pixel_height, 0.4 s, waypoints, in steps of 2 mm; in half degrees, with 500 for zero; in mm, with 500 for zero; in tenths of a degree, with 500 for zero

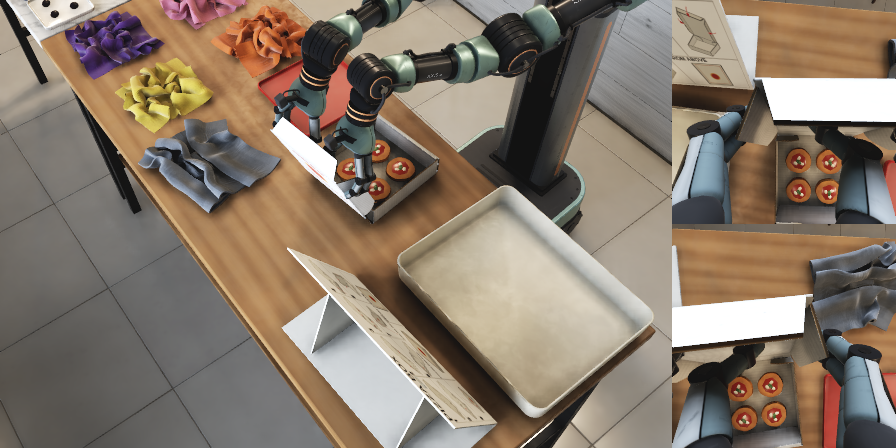R -120 1142 1001, -33 93 -18, -63 -7 77, 46, tips 0 -30 146, 12 31 147, -12 34 147. L -16 1141 885, -24 93 -29, -65 7 75, 49, tips 0 34 146, 12 -31 147, -12 -33 147. Base. Camera 2133, -2 82 56, 100 3 0

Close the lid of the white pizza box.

R298141494497499499486t500499501i500497499m500487497 L339178494501499503479t500493499i500500500m500520495 B500500500
